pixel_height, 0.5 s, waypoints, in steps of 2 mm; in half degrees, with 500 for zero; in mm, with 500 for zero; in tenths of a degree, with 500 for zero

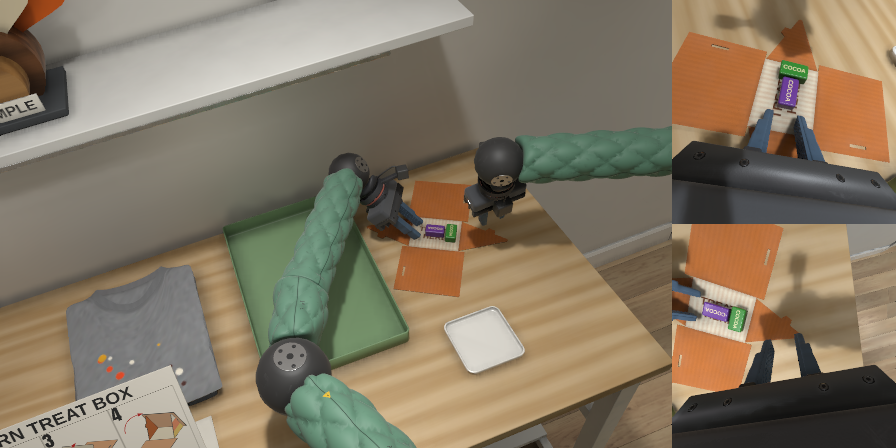R 221 960 859, 5 97 25, 95 -13 30, 30. L 64 1030 903, 65 74 -15, -23 0 -97, 30. Base. Camera 1847, -8 74 67, 99 11 0

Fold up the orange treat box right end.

R504222438488460494500 L415228406500501501500 B500499500
